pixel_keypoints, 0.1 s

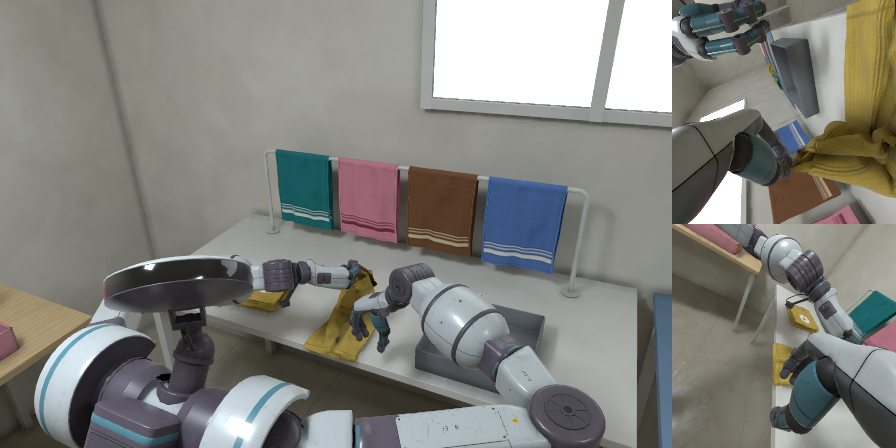R 92 304 1358, 4 89 45, -68 -31 67, 50, tips 22 23 153, 30 93 154, 6 93 154. L 43 135 1569, 46 -22 86, -89 -17 43, 0, tips 21 -55 153, 30 -67 155, 6 -57 152. Base. Camera 1816, -4 -90 -44

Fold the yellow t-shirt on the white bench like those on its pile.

R533615500542679502525663498t500500500i500500500m500500500 L492597492507573491513576492t504475489i499518492m501505497 B500500500
